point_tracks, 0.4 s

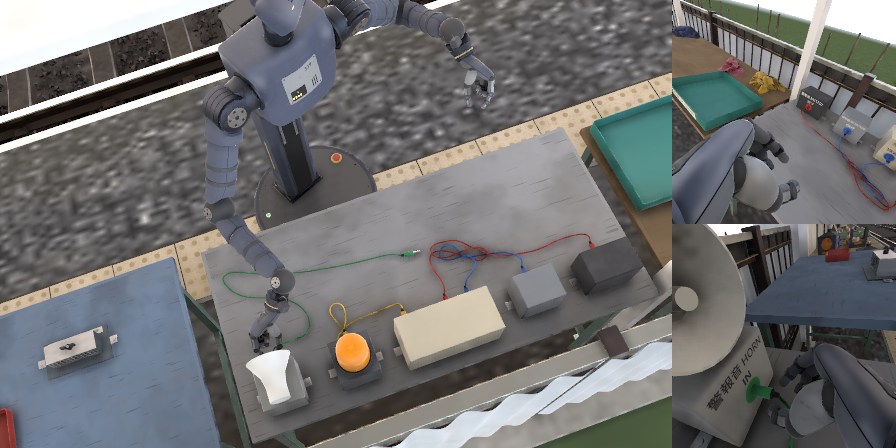R -188 375 1916, 29 88 36, -94 34 -7, 14, tips 15 26 124, 15 67 125, 6 44 73, -10 40 66, -22 39 58. L 415 -356 1948, -10 94 33, -97 -16 17, 13, tips 15 -27 124, 15 -67 125, 7 -44 74, -10 -40 66, -21 -39 60. Base. Camera 1930, -9 -40 -91
0: (256.4, 317.8, 1.872)
1: (275.9, 350.1, 1.917)
2: (264.7, 354.3, 1.914)
3: (0.015, 0.026, 0.124)
4: (0.015, 0.067, 0.125)
5: (0.006, 0.044, 0.073)
6: (-0.010, 0.040, 0.066)
7: (-0.022, 0.039, 0.058)
10: (482.9, 60.7, 1.909)
11: (470.2, 101.5, 1.951)
12: (481.5, 103.0, 1.946)
13: (0.015, -0.027, 0.124)
14: (0.015, -0.067, 0.125)
15: (0.007, -0.044, 0.074)
16: (-0.010, -0.040, 0.066)
17: (-0.021, -0.039, 0.060)
base: (0.000, 0.000, 0.000)

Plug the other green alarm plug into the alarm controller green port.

0: (256.1, 316.9, 1.872)
1: (275.4, 349.4, 1.917)
2: (264.7, 353.4, 1.915)
3: (0.015, 0.027, 0.124)
4: (0.015, 0.067, 0.126)
5: (0.006, 0.044, 0.074)
7: (-0.021, 0.039, 0.058)
10: (482.9, 60.8, 1.909)
11: (470.3, 101.6, 1.951)
12: (481.5, 103.0, 1.946)
13: (0.015, -0.028, 0.124)
15: (0.006, -0.044, 0.074)
16: (-0.010, -0.040, 0.065)
